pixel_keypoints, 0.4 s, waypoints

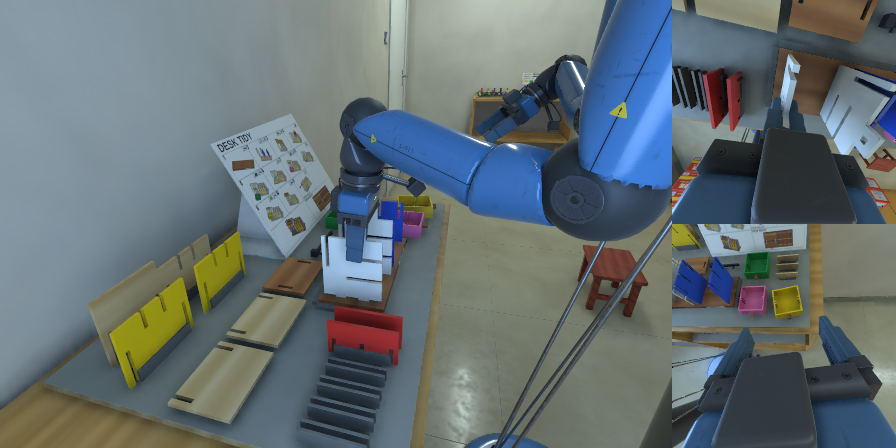R 391 -237 981, -73 57 38, 13 -42 90, 94. L 35 50 662, -4 90 44, 30 -41 86, 10. Base. Camera 1267, -4 -91 -42

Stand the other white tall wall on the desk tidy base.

R690316500 L522449506520540499516548512 B500500500
